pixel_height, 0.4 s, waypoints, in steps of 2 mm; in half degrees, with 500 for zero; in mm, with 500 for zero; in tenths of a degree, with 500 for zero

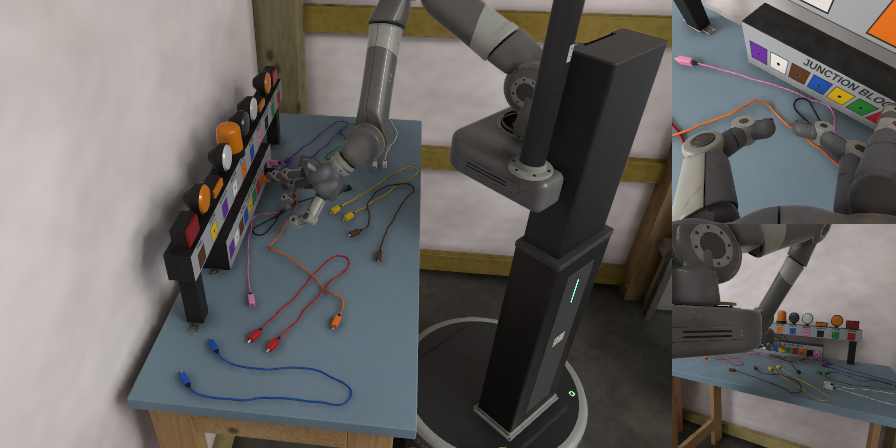R -124 852 1185, -73 66 -17, -32 -11 94, 20, tips 0 -23 157, 30 124 157, 0 21 160, -30 125 156. Base. Camera 1778, 0 60 80, 100 0 0

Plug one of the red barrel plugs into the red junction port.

R280250464500461493501t500500500i500501499m500501500r500500500 B500500500
